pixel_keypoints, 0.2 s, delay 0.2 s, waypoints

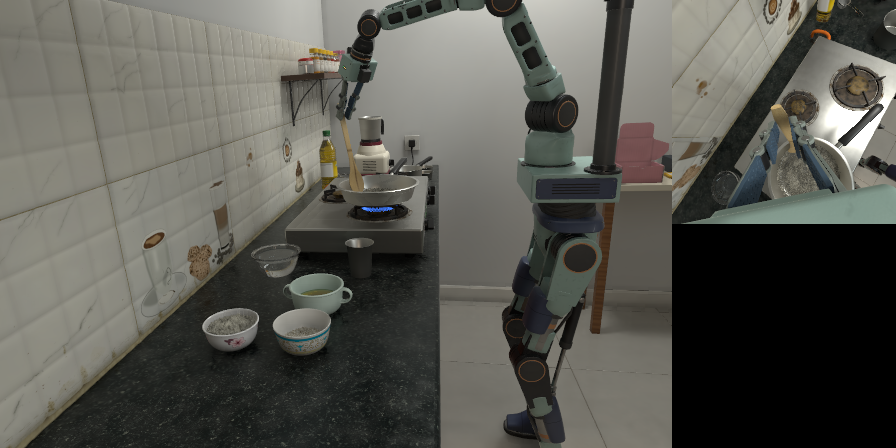R 28 -354 1488, -24 73 64, 83 -19 53, 20. Base. Camera 501, -6 -95 -29

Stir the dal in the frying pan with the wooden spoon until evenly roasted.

R525281503516335509521333501 B500501500
